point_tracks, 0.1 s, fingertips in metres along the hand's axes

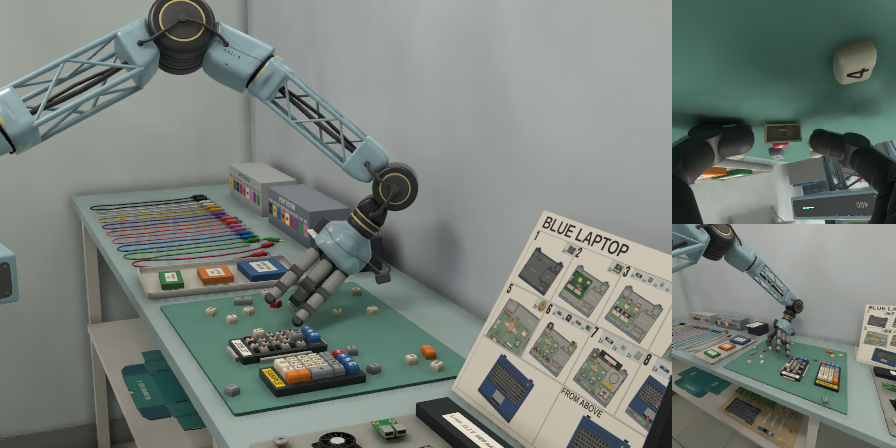R -70 141 1720, -63 75 18, -19 7 -98, 47, tips 0 -38 158, 30 123 158, 0 32 160, -30 119 162. Camera 561, -1 -97 -24
0: (338.6, 251.3, 1.698)
1: (300.9, 297.6, 1.753)
2: (292.6, 303.3, 1.687)
3 thumb: (0.000, -0.038, 0.158)
4 index: (0.030, 0.123, 0.158)
5 middle: (0.000, 0.032, 0.160)
6 ring: (-0.030, 0.119, 0.162)

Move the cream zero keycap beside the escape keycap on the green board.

0: (337.8, 245.1, 1.697)
1: (300.8, 292.1, 1.753)
2: (292.1, 297.7, 1.684)
3 thumb: (0.000, -0.040, 0.160)
4 index: (0.030, 0.125, 0.156)
6 ring: (-0.030, 0.122, 0.159)
